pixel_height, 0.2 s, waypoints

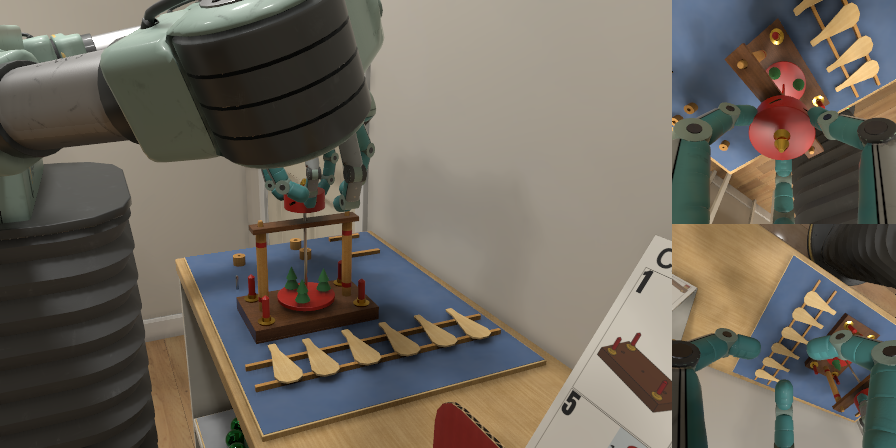R -6 181 601, 0 100 0, -39 0 92, 46, tips 0 -32 133, 27 16 133, -27 16 133. L -48 233 824, 1 100 1, 29 0 -96, 53, tips 0 33 145, 31 -18 146, -30 -18 145. Base. Camera 447, 0 32 95, 100 0 0

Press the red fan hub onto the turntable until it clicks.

R330201266500500500501t500500500i500500500m500500500 L303200200501500501485t500474489i465521481m533520482 B500500500
